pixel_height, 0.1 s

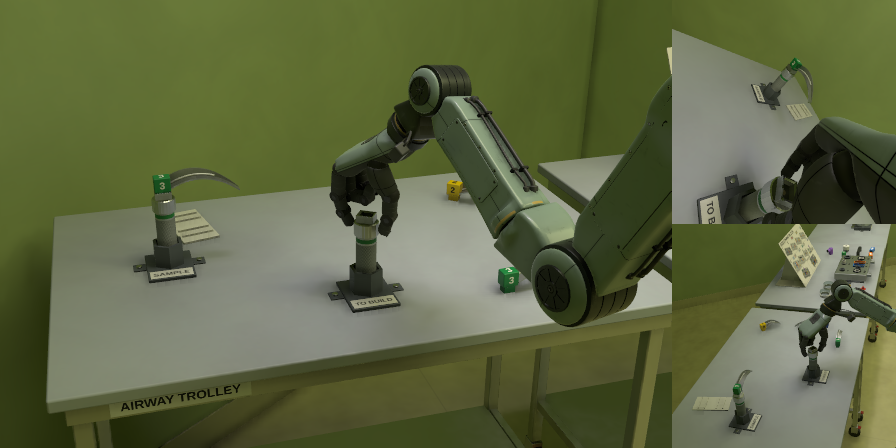R 42 568 1270, 6 100 8, -83 0 56, 28, tips 19 23 148, 19 89 150, 8 52 89, -14 48 79. Base. Camera 697, 0 41 91, 100 1 0

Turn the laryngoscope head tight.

R365220129507464497499t500500500i499499500m500500500r500500500 B500500500
